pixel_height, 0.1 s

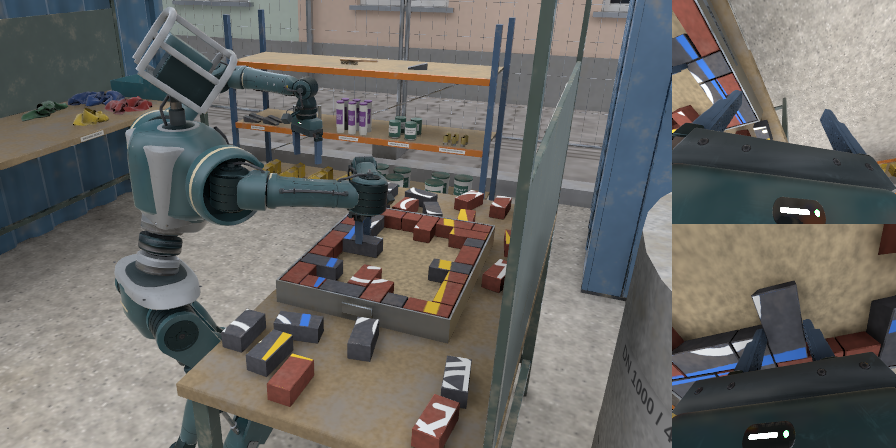R 76 733 1536, 0 100 -1, -40 -1 -91, 52. L -92 557 1751, 0 100 0, -58 0 81, 110. Base. Camera 811, 0 41 91, 100 0 0

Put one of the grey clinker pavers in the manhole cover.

R362235078500500500515 L306154254 B500500500
